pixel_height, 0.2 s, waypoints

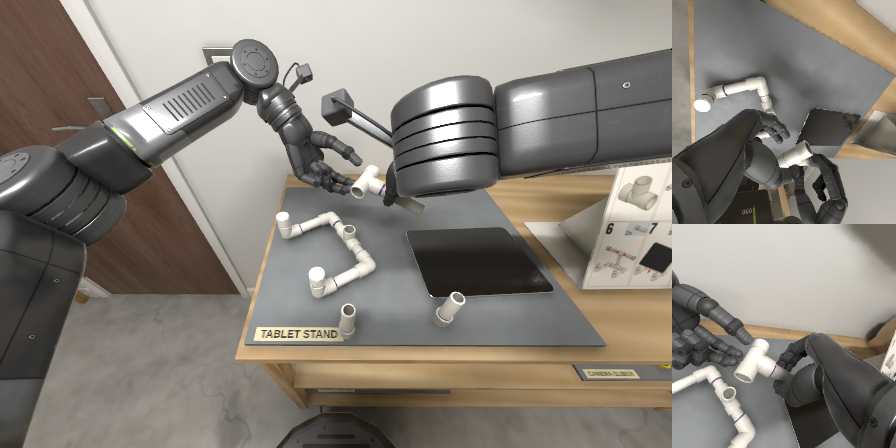R 98 239 312, -12 95 30, 53 -19 82, 14, tips 15 33 123, 23 63 125, 7 63 125, -10 43 56, -22 41 51. L 29 224 356, 84 20 -49, 12 -97 -20, 44, tips 15 -17 124, 24 -76 125, 7 -76 126, -10 -40 66, -21 -39 60. Base. Head 0 35. Camera 411, 0 71 71, 100 0 0

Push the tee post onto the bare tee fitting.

R391194172500500500486t502521492i498488496m499488496r500499500l500500500 L354174186501500500500t500500500i500500500m500500500r500500500l500500500 B500500500 E499501
